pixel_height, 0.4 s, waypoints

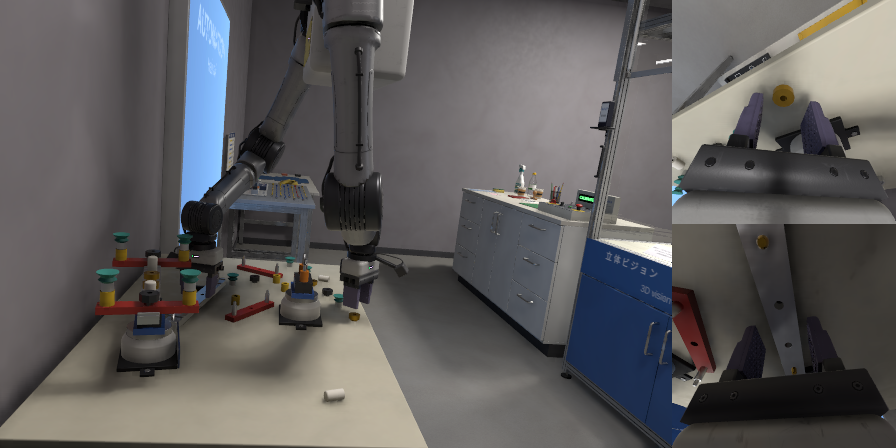R -288 395 1150, 0 100 0, -99 0 14, 49. L 88 386 1159, 0 100 -1, -54 -1 -84, 45. Base. Camera 439, 2 18 98, 100 -10 0

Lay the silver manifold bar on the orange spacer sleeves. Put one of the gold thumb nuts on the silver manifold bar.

R197288044 L355304038501497499500 B500500500
